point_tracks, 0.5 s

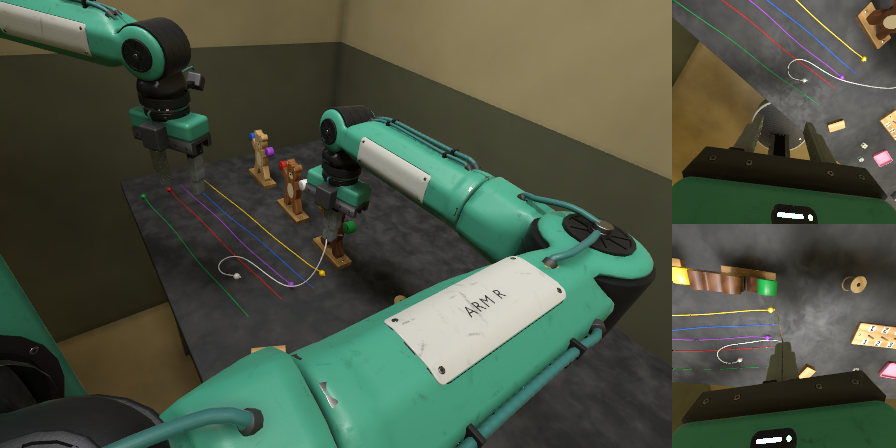R -11 18 699, -15 82 56, 79 44 -43, 0. L -264 -72 619, -9 79 61, 93 29 -24, 60. Camera 596, 10 -79 -61
0: (338.8, 177.0, 0.632)
1: (325.0, 230.0, 0.703)
2: (333.1, 234.7, 0.694)
10: (167.0, 111.9, 0.546)
11: (199.9, 186.8, 0.609)
12: (161.3, 174.5, 0.628)

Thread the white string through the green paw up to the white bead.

0: (336.5, 176.9, 0.633)
1: (326.1, 227.7, 0.711)
2: (334.3, 232.2, 0.702)
10: (166.8, 111.9, 0.546)
11: (199.8, 186.8, 0.609)
12: (161.2, 174.5, 0.628)
